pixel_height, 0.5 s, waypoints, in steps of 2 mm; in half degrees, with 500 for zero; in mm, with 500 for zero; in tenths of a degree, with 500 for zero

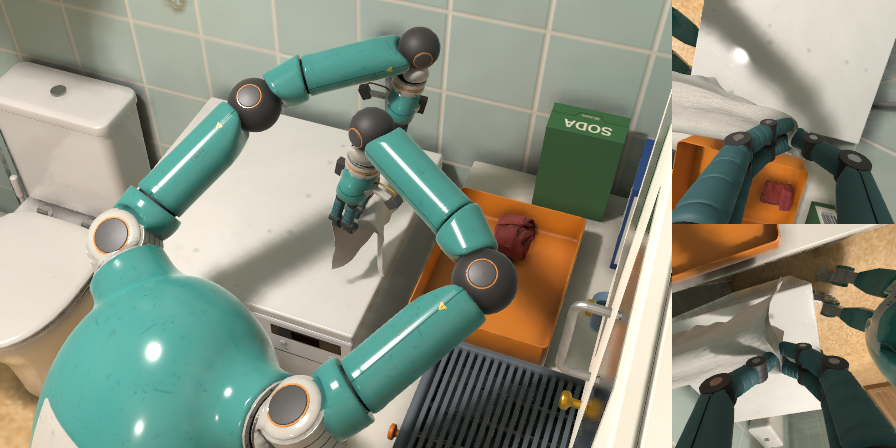R -7 1110 1063, -16 98 11, -57 0 -82, 0, tips 0 -14 144, 12 1 145, -12 3 144. L 70 1104 1252, -20 98 4, 18 0 98, 0, tips 0 15 143, 12 3 145, -12 2 144. Base. Camera 2181, -2 72 69, 100 3 0

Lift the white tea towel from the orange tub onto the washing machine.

R391242521491496488500t500527485i500479488m500482490 L428166523502501474501t500476487i500520487m500518489 B500500500
